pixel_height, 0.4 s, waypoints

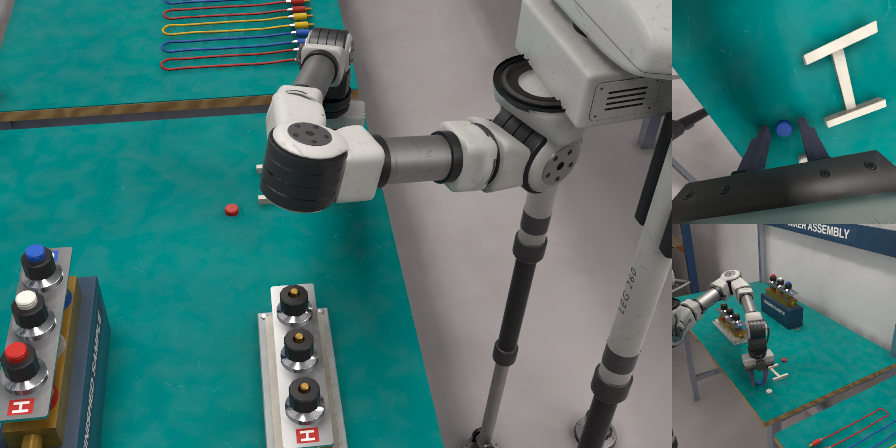R -10 945 1184, 0 100 0, -100 0 9, 40. Base. Camera 959, 0 67 74, 100 0 0

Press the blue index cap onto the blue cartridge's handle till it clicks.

R328165014500500500471 B500500500
